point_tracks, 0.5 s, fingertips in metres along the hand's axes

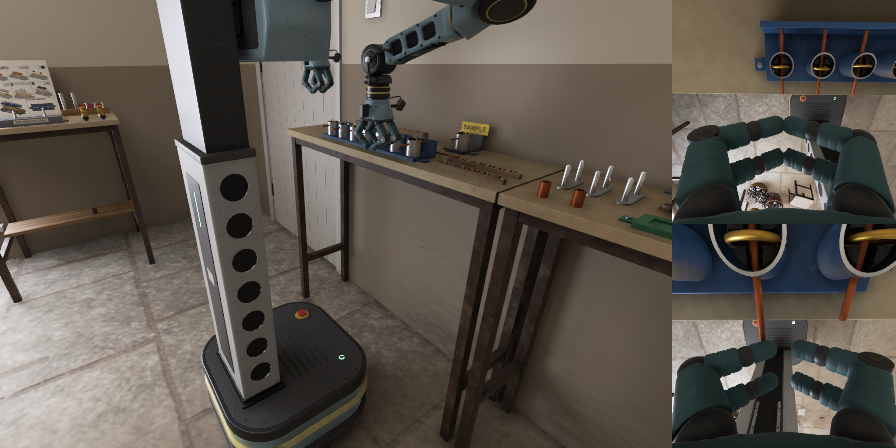R 105 -193 919, 1 90 43, 57 35 -75, 11, tips 19 -14 109, 19 14 109, -19 14 109, -19 -14 109. L -59 -420 1131, 1 90 43, 57 34 -75, 0, tips 19 6 109, 19 -7 109, -19 -7 108, -19 6 108. Base. Camera 1063, -1 -90 -43
0: (376.6, 103.0, 0.867)
1: (370.8, 149.4, 0.930)
2: (378.5, 151.7, 0.907)
3 thumb: (0.019, -0.014, 0.109)
4 index: (0.019, 0.014, 0.109)
5 middle: (-0.019, 0.014, 0.109)
6 ring: (-0.019, -0.014, 0.109)
10: (315.7, 54.0, 1.080)
11: (318.6, 95.0, 1.124)
12: (315.4, 94.6, 1.139)
13 thumb: (0.019, 0.006, 0.109)
14 index: (0.019, -0.007, 0.109)
15 middle: (-0.019, -0.007, 0.108)
16 ring: (-0.019, 0.006, 0.108)
base: (0.000, 0.000, 0.000)

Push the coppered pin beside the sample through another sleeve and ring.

0: (381.9, 102.5, 0.876)
1: (375.8, 148.5, 0.939)
2: (383.5, 150.7, 0.916)
13 thumb: (0.019, 0.005, 0.108)
14 index: (0.019, -0.006, 0.108)
15 middle: (-0.019, -0.005, 0.107)
16 ring: (-0.019, 0.005, 0.107)
